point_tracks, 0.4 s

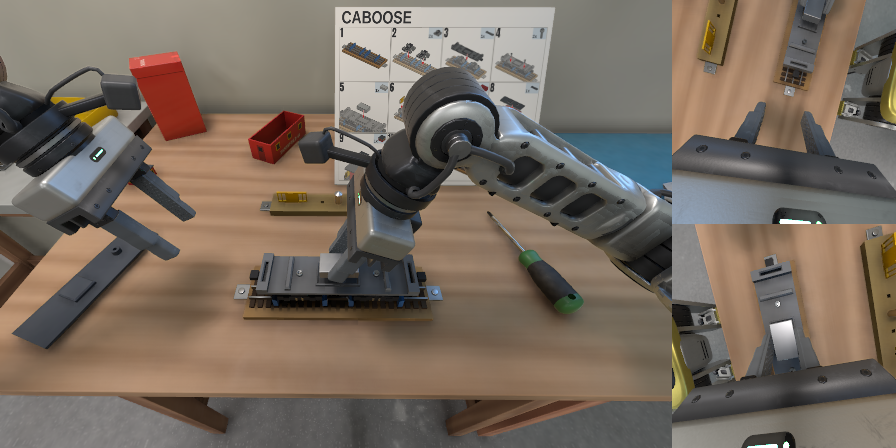R 4 46 366, -40 61 68, 1 -74 67, 30. L -194 7 343, 44 59 67, 2 74 -67, 51. Base. Head 0 48. Camera 386, 0 -67 -74
0: (386.7, 195.5, 0.284)
1: (337.9, 275.9, 0.349)
2: (338.1, 243.9, 0.383)
10: (65.5, 152.6, 0.262)
11: (162.1, 252.4, 0.319)
12: (183.1, 207.8, 0.366)
base: (0.000, 0.000, 0.000)
head: (-0.002, 0.837)

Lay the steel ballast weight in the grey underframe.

0: (386.6, 200.0, 0.288)
1: (338.1, 277.4, 0.354)
2: (338.4, 247.3, 0.386)
10: (65.4, 152.7, 0.262)
11: (162.0, 252.4, 0.319)
12: (183.0, 207.9, 0.366)
